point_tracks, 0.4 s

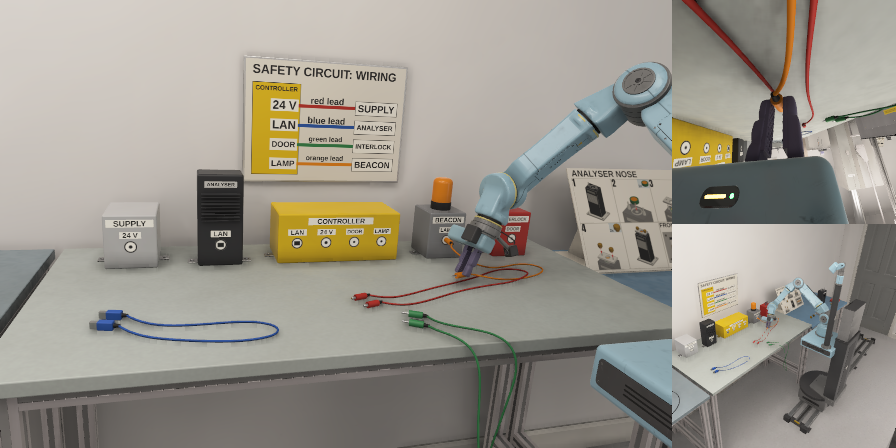R 287 102 1161, -43 90 0, 52 24 -82, 11. Base. Camera 1230, 6 -97 -25
0: (487.8, 220.1, 1.161)
1: (459.7, 267.1, 1.173)
2: (469.9, 271.5, 1.148)
base: (0.000, 0.000, 0.000)

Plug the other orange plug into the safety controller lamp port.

0: (480.0, 205.2, 1.148)
1: (451.0, 251.7, 1.170)
2: (455.5, 254.6, 1.151)
